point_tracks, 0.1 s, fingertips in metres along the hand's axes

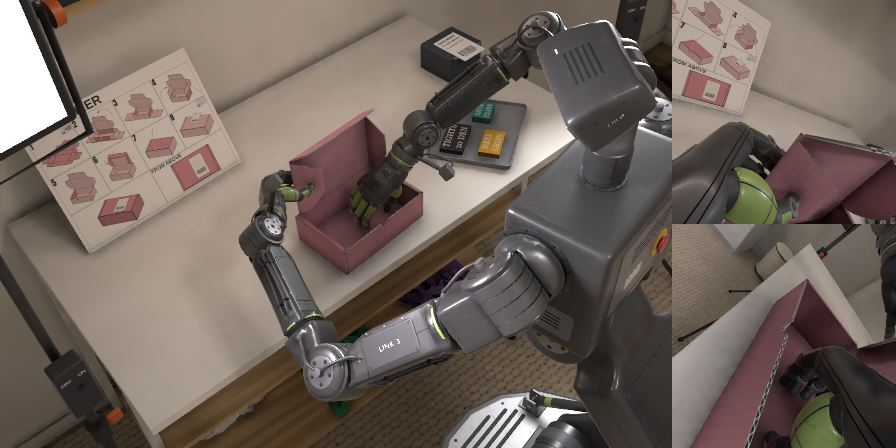R 92 -19 1682, -7 58 81, -76 49 -42, 49, tips 13 18 123, 20 83 125, 4 80 125, -13 82 121, -27 84 110. L -65 -83 1571, 71 -24 66, 68 48 -55, 22, tips 14 -32 123, 21 -69 125, 5 -70 125, -12 -67 122, -28 -69 109. Base. Camera 2017, -9 -69 -72
0: (383.7, 180.1, 1.585)
1: (388.5, 206.6, 1.697)
2: (365.2, 222.0, 1.668)
3 thumb: (0.013, 0.018, 0.123)
4 index: (0.020, 0.083, 0.125)
5 middle: (0.004, 0.080, 0.125)
6 ring: (-0.013, 0.082, 0.121)
7 little: (-0.027, 0.084, 0.110)
10: (257.7, 194.8, 1.491)
11: (310.1, 187.1, 1.559)
12: (296.6, 177.8, 1.582)
13 thumb: (0.014, -0.032, 0.123)
14 index: (0.021, -0.069, 0.125)
15 middle: (0.005, -0.070, 0.125)
16 ring: (-0.012, -0.067, 0.122)
17 little: (-0.028, -0.069, 0.109)
base: (0.000, 0.000, 0.000)

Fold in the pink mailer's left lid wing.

0: (385.2, 184.5, 1.597)
1: (391.2, 209.9, 1.709)
2: (367.8, 226.0, 1.681)
3 thumb: (0.015, 0.015, 0.125)
4 index: (0.021, 0.080, 0.125)
7 little: (-0.027, 0.083, 0.109)
10: (258.8, 193.0, 1.495)
11: (310.6, 185.1, 1.563)
12: (297.8, 176.4, 1.585)
13 thumb: (0.015, -0.033, 0.123)
14 index: (0.021, -0.067, 0.125)
15 middle: (0.005, -0.069, 0.124)
16 ring: (-0.012, -0.064, 0.122)
17 little: (-0.028, -0.067, 0.109)
